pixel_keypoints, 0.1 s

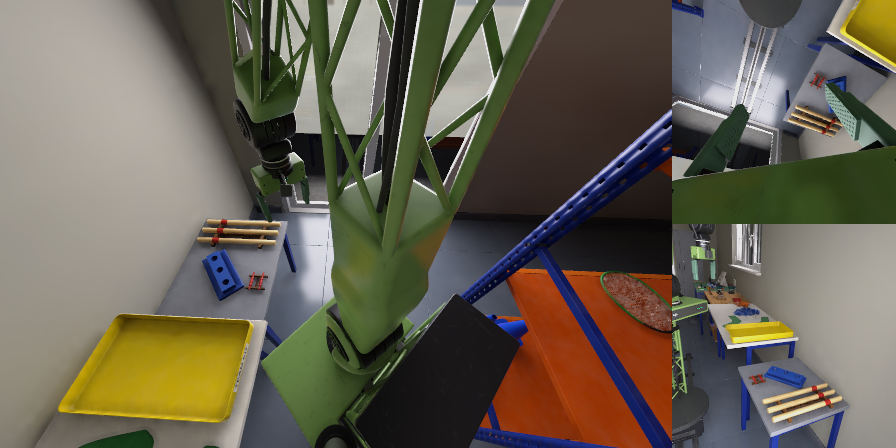R -131 -45 608, 0 63 78, -81 45 -37, 104. Base. Head -43 51. Camera 1111, 0 -63 -78

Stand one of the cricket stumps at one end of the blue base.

R443426515 B500500500
